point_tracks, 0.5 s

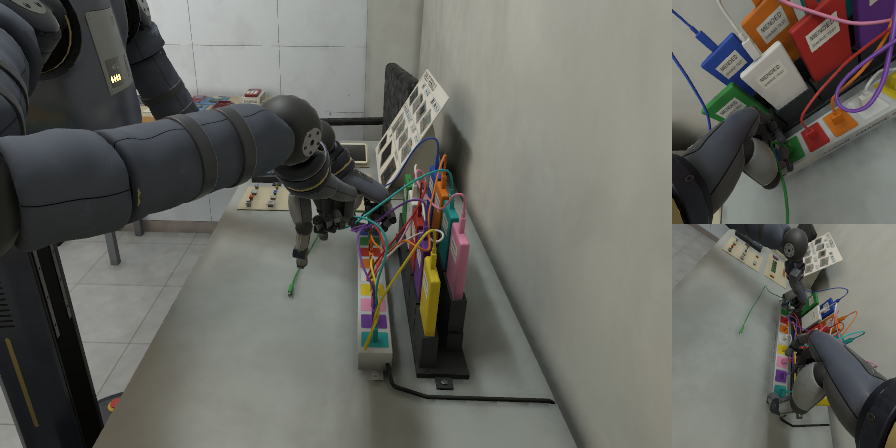R -31 32 718, 0 90 43, 34 -41 85, 44, tips 15 6 120, 15 87 121, 7 43 74, -10 40 66, -21 39 59. L 71 20 1047, 3 92 39, -100 0 7, 0, tips 17 -37 104, 19 -58 107, 7 -43 70, -10 -41 62, -22 -39 57. Base. Camera 1265, 1 -90 -44
0: (311.3, 164.5, 0.666)
1: (303.7, 256.7, 0.690)
2: (320.9, 236.2, 0.745)
3: (0.015, 0.006, 0.120)
4: (0.015, 0.087, 0.121)
5: (0.007, 0.043, 0.074)
6: (-0.010, 0.040, 0.066)
7: (-0.021, 0.039, 0.059)
10: (369.8, 176.6, 1.000)
11: (364.8, 232.7, 1.048)
12: (374.7, 232.7, 1.047)
13: (0.017, -0.037, 0.104)
14: (0.019, -0.058, 0.107)
15: (0.007, -0.043, 0.070)
16: (-0.010, -0.041, 0.062)
17: (-0.022, -0.039, 0.057)
base: (0.000, 0.000, 0.000)

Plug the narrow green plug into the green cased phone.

0: (287.0, 159.5, 0.664)
1: (280.2, 252.0, 0.689)
2: (299.0, 232.0, 0.743)
7: (-0.022, 0.039, 0.059)
10: (368.4, 163.5, 0.994)
11: (361.6, 220.5, 1.042)
12: (374.5, 220.6, 1.040)
13: (0.017, -0.031, 0.106)
14: (0.018, -0.062, 0.108)
15: (0.007, -0.043, 0.074)
16: (-0.010, -0.041, 0.065)
17: (-0.021, -0.040, 0.059)
